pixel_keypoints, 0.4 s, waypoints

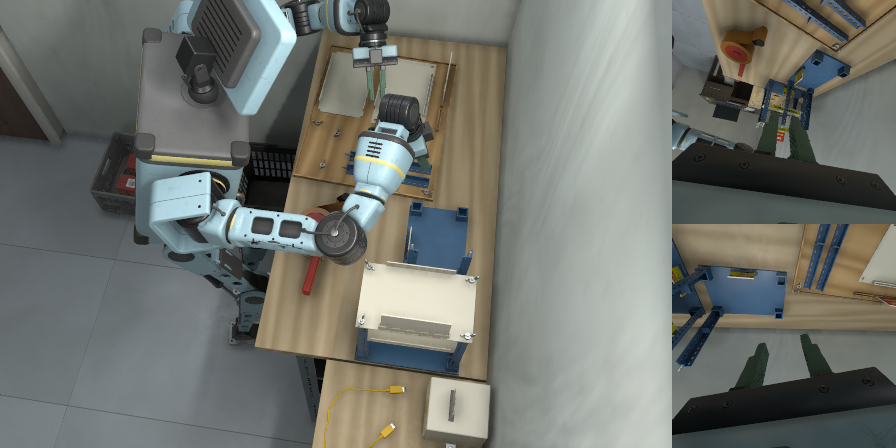R 211 -165 1730, 35 39 85, -15 -88 46, 46. L 106 -330 1833, 8 98 18, 100 -8 1, 17. Base. Camera 1778, -2 -46 -89

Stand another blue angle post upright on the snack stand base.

R573362500589415500583381500 L538237500547307500533309500 B500501508
